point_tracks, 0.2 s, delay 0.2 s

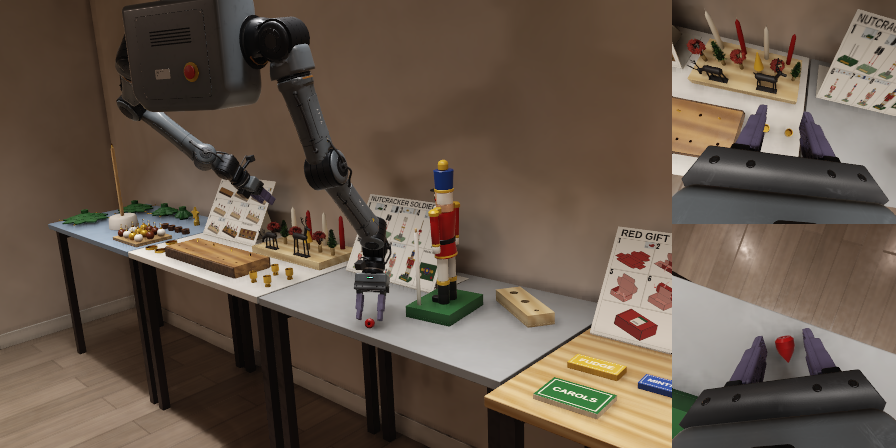R 97 266 1922, -9 96 -26, -95 0 31, 52. L -249 -87 2368, 57 50 65, 70 12 -70, 47. Base. Camera 1532, -7 -97 -23
0: (371.7, 274.2, 1.953)
1: (380.6, 315.6, 1.911)
2: (356.7, 314.4, 1.933)
10: (243.0, 180.3, 2.290)
11: (271.1, 199.4, 2.345)
12: (259.3, 197.7, 2.392)
base: (0.000, 0.000, 0.000)

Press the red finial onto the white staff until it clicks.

0: (371.8, 279.4, 1.955)
1: (380.8, 320.8, 1.913)
2: (356.9, 319.6, 1.935)
10: (242.9, 180.3, 2.290)
11: (271.1, 199.4, 2.345)
12: (259.3, 197.6, 2.392)
